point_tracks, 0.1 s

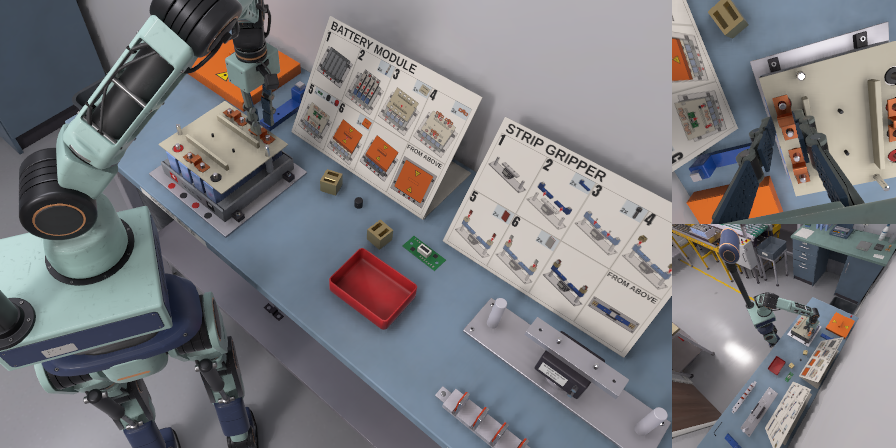R -167 -232 1326, 1 60 80, -67 60 -44, 27. Base. Camera 1914, 0 -60 -80
0: (254.2, 77.1, 1.230)
1: (268.2, 114.4, 1.336)
2: (253.0, 125.3, 1.315)
base: (0.000, 0.000, 0.000)

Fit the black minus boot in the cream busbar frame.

0: (267.4, 75.8, 1.206)
1: (281.1, 113.4, 1.313)
2: (264.5, 125.4, 1.290)
